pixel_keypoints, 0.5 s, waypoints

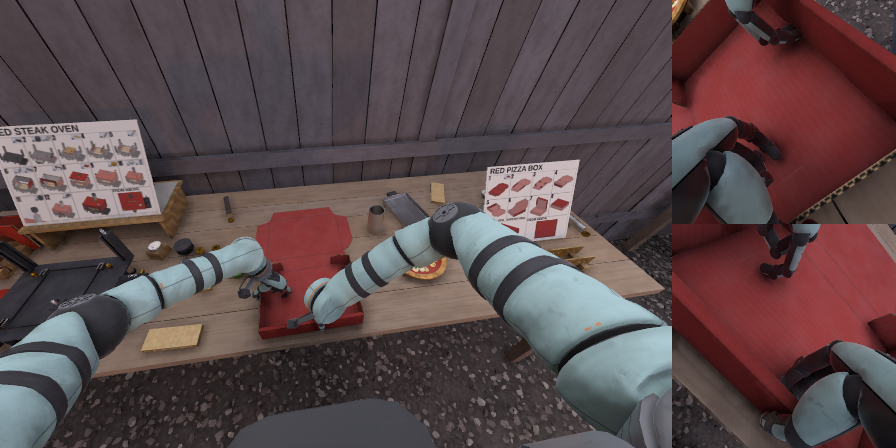R -39 275 682, 5 90 44, -15 -43 89, 12, tips 13 30 103, 19 54 104, 4 55 104. L -192 217 737, -37 73 57, -88 -8 -47, 40, tips 12 -3 98, 13 -76 98, 5 -37 63. Base. Head -8 44. Camera 697, 0 -71 -71

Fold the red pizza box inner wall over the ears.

R481605481485655508484645490t503523489i499485495m500495498 L444573509422612502445610509t500500500i500490501m500501500
